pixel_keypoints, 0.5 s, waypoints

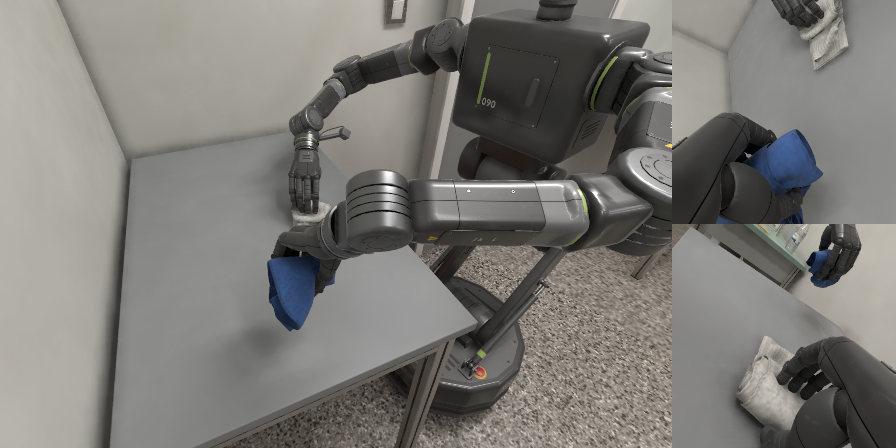R -58 -49 863, 1 94 34, 3 34 -94, 44, tips 15 19 124, 21 78 125, 4 78 125, -12 77 122, -27 78 109. L -45 94 530, -26 84 47, 49 54 -69, 16, tips 15 -32 124, 21 -63 125, 4 -63 125, -12 -58 122, -27 -60 110. Base. Camera 707, 0 -78 -62

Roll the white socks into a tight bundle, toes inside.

R475402509477472473476475520t505547481i499468492m500480496r500488499l500489500 L489492500474597503467578497t500499500i500500500m500500500r500500500l500499500 B500500500
